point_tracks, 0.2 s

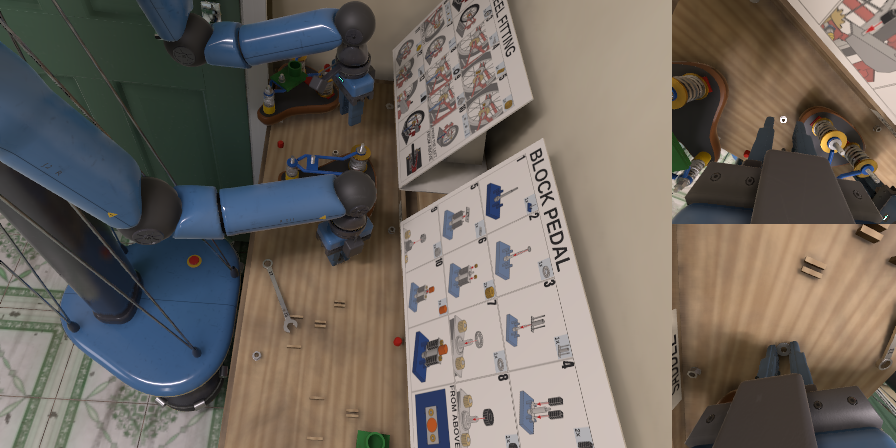R 5 64 952, -11 52 85, -88 35 -32, 19. L 32 -245 1025, -1 52 85, 47 75 -46, 29. Base. Camera 865, 11 -52 -85
0: (345.0, 224.3, 0.850)
1: (345.8, 250.6, 0.958)
2: (329.3, 257.6, 0.946)
10: (351.6, 69.1, 0.923)
11: (354.9, 119.9, 1.014)
12: (344.2, 105.8, 1.036)
base: (0.000, 0.000, 0.000)

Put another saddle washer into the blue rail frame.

0: (346.3, 218.9, 0.838)
1: (346.1, 246.6, 0.945)
2: (331.1, 252.9, 0.934)
10: (351.7, 69.2, 0.923)
11: (354.9, 119.9, 1.014)
12: (344.3, 105.8, 1.036)
